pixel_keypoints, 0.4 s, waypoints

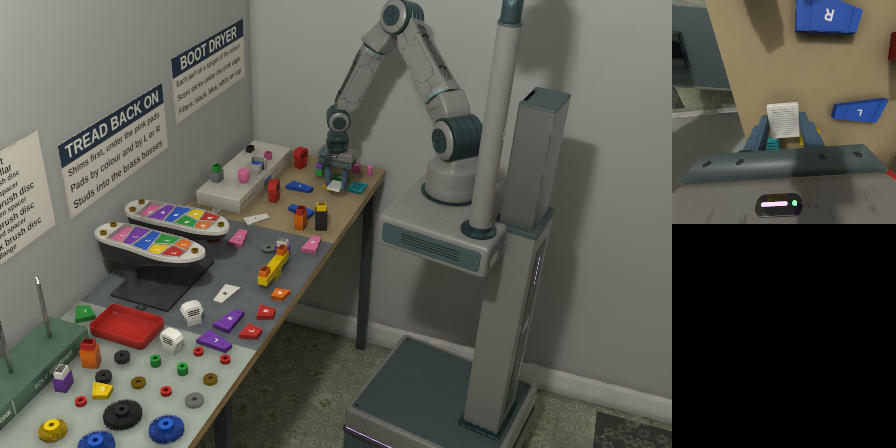R 0 -126 2349, -3 85 52, -93 -22 30, 41. Base. Camera 1174, 3 -85 -52

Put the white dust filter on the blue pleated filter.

R458358507465412508450407506 B500500500
